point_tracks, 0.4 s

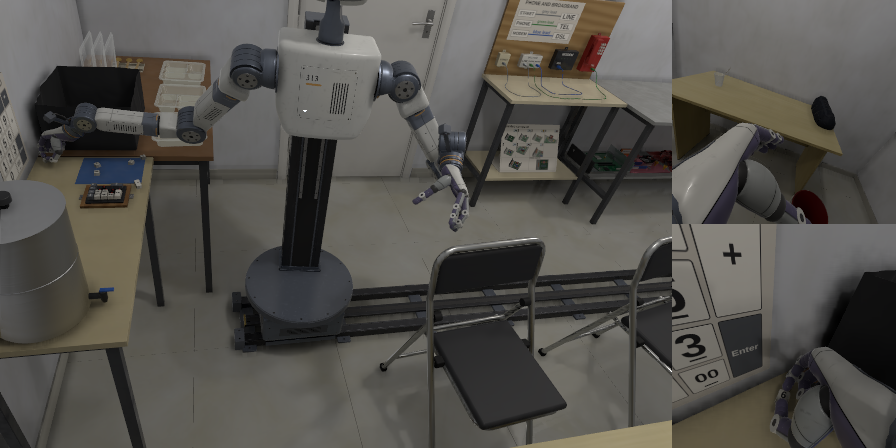R -958 -209 1570, -40 89 20, -80 -45 39, 4, tips 18 33 106, 18 60 108, 6 44 64, -10 41 58, -22 41 52. L 247 -32 1191, -67 73 -14, -65 -48 59, 96, tips 15 12 123, 21 -106 124, 4 -106 125, -13 -107 122, -28 -104 102. Base. Camera 955, 13 -77 -62
0: (55.3, 125.7, 1.546)
1: (47.1, 161.1, 1.566)
2: (43.0, 158.2, 1.575)
3: (0.018, 0.033, 0.106)
4: (0.018, 0.060, 0.108)
5: (0.006, 0.044, 0.064)
6: (-0.010, 0.041, 0.058)
7: (-0.022, 0.041, 0.052)
10: (463.9, 176.0, 1.208)
11: (416.3, 199.7, 1.225)
12: (452.1, 221.3, 1.157)
13: (0.015, 0.012, 0.123)
14: (0.021, -0.106, 0.124)
15: (0.004, -0.106, 0.125)
16: (-0.013, -0.107, 0.122)
17: (-0.028, -0.104, 0.102)
base: (0.000, 0.000, 0.000)

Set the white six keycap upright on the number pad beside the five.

0: (68.6, 124.8, 1.508)
1: (64.1, 162.3, 1.526)
2: (58.9, 160.5, 1.529)
3: (0.019, 0.038, 0.103)
4: (0.019, 0.053, 0.105)
5: (0.006, 0.044, 0.063)
6: (-0.011, 0.042, 0.056)
7: (-0.022, 0.042, 0.051)
10: (464.0, 176.0, 1.208)
11: (416.4, 199.7, 1.225)
12: (452.2, 221.3, 1.157)
